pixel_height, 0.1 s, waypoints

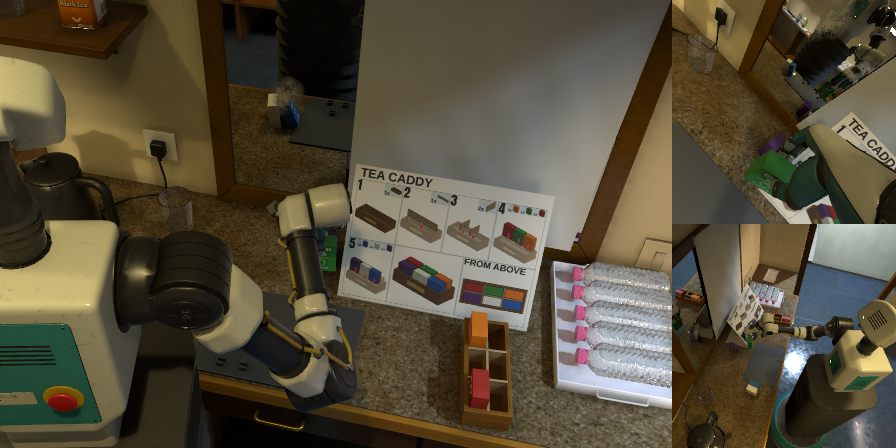R -1 1051 1075, 0 100 1, -2 -1 100, 26, tips 15 25 124, 23 67 125, 6 67 125, -10 43 56, -22 42 51. Base. Camera 1230, 2 68 73, 100 -3 0

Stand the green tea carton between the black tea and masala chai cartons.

R320241179500499500486t502517495i499491497m499492497r500499500l500500500 B508516437
